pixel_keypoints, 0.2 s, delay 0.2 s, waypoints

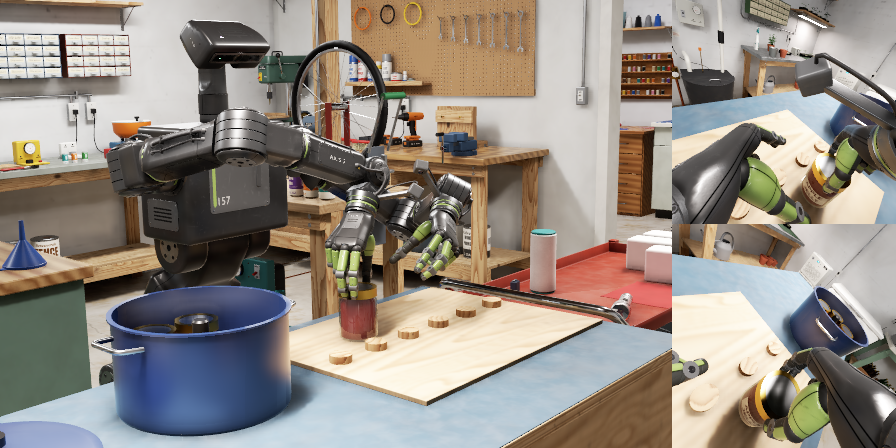R 41 116 1622, 3 99 17, -40 17 -90, 64, tips 15 8 125, 24 87 126, 6 88 125, -10 40 63, -21 39 57. L 139 77 1660, -69 70 -19, -41 -15 90, 96, tips 15 10 124, 23 -100 126, 6 -104 125, -10 -40 66, -21 -39 60. Base. Camera 1383, -3 -98 -17

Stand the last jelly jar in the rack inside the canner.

R509469482516560480506572486t502526497i499488499m500486498r500500495l500501497 L620470501566532503596548503t500500500i500496498m500500500r500500500l500500500 B500500500
